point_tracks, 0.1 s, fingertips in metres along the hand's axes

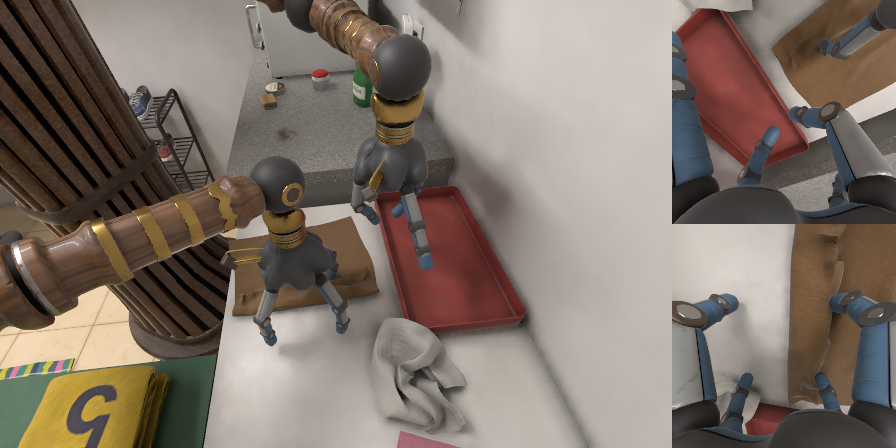R -65 160 629, 7 77 64, 60 -54 59, 165, tips 0 -92 179, 92 0 178, 0 92 179, -92 0 179. L 102 -21 631, 5 68 74, -94 29 -20, 26, tips 0 23 179, 146 0 158, 0 -23 179, -146 0 158. Base. Camera 1419, -5 -68 -74
0: (293.7, 261.0, 0.552)
1: (270.0, 336.5, 0.574)
2: (330.6, 272.7, 0.683)
3 thumb: (0.000, -0.092, 0.179)
4 index: (0.092, 0.000, 0.178)
5 middle: (0.000, 0.092, 0.179)
6 ring: (-0.092, 0.000, 0.179)
10: (390.0, 164.5, 0.542)
11: (375.1, 215.9, 0.626)
12: (395.6, 209.4, 0.635)
13 thumb: (0.000, 0.023, 0.179)
14 index: (0.146, 0.000, 0.158)
15 middle: (0.000, -0.023, 0.179)
16 ring: (-0.146, 0.000, 0.158)
base: (0.000, 0.000, 0.000)

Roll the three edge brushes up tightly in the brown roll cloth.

0: (293.2, 258.2, 0.548)
1: (269.2, 334.4, 0.570)
2: (330.3, 270.6, 0.679)
3 thumb: (0.000, -0.092, 0.178)
10: (390.0, 164.6, 0.542)
11: (375.2, 215.9, 0.626)
12: (395.6, 209.4, 0.635)
14 index: (0.147, 0.000, 0.158)
